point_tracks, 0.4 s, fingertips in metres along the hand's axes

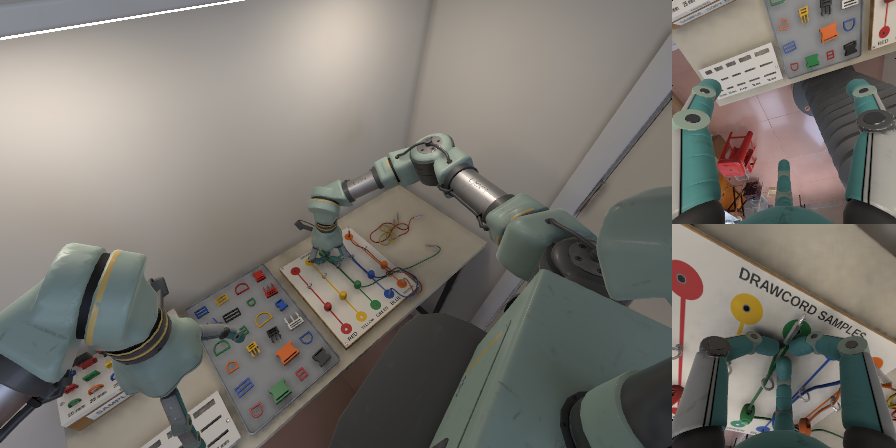R -25 108 947, 1 69 73, 81 -43 40, 14, tips 0 -15 132, 13 8 132, -13 8 132. L -204 223 433, 1 69 73, 62 -57 54, 142, tips 0 82 147, 71 -41 147, -71 -41 147. Base. Camera 1537, -1 -69 -73
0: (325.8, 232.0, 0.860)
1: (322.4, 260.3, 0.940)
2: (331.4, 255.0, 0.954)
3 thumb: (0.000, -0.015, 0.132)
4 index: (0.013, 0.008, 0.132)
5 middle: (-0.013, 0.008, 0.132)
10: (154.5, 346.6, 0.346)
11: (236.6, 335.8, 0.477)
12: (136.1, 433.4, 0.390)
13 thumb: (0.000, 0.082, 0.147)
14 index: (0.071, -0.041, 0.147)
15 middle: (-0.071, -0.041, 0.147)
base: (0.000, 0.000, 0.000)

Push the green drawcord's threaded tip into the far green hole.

0: (325.9, 232.2, 0.860)
1: (324.3, 259.4, 0.944)
2: (329.6, 256.3, 0.952)
3 thumb: (0.000, -0.007, 0.132)
4 index: (0.006, 0.004, 0.132)
5 middle: (-0.006, 0.004, 0.132)
10: (154.7, 346.4, 0.346)
11: (236.7, 335.8, 0.477)
12: (136.2, 433.4, 0.390)
